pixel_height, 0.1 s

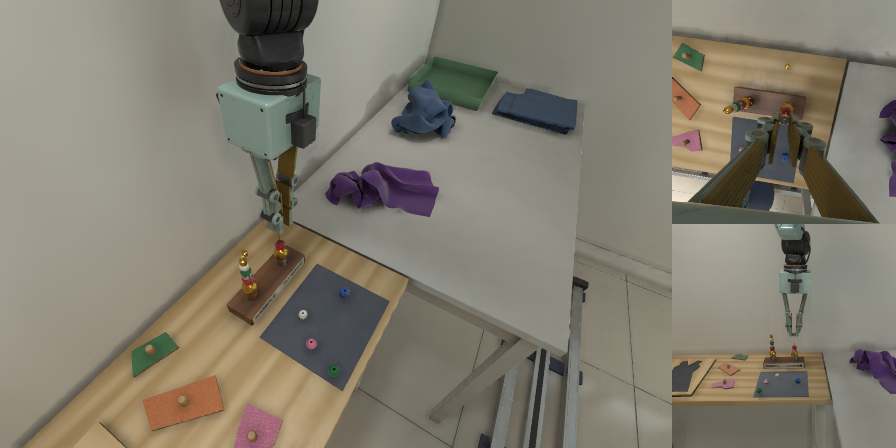R -83 416 399, -4 100 -5, 50 7 86, 14. Camera 585, 3 73 68, 100 -5 0

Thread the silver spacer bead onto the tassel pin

R279221155500500500486
